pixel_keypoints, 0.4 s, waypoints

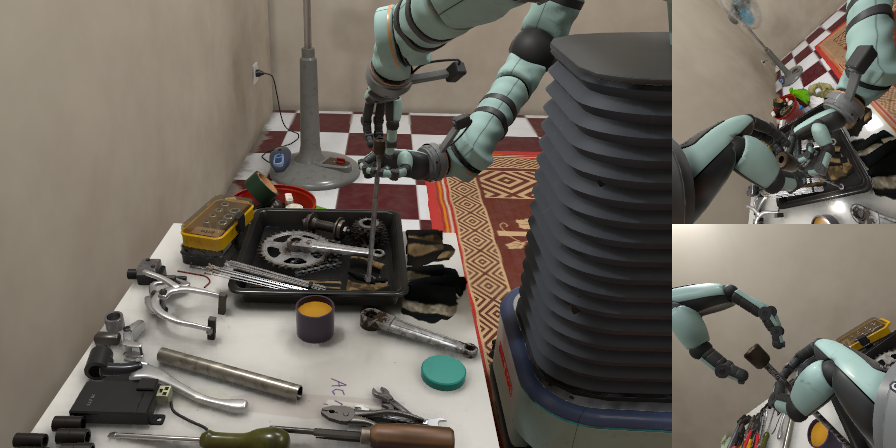R 58 -75 927, -44 42 -79, -90 -20 39, 0, tips 15 30 90, 16 44 92, 5 38 53. L 70 -120 915, 2 89 45, 32 42 -85, 38, tips 13 -14 104, 18 -65 105, 4 -65 105. Camera 969, 0 -89 -46

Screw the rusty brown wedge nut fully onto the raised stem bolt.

R564389500544428499530423501t502510495i501493496m500500500 L546262497559385515527377483i500500500m500500500
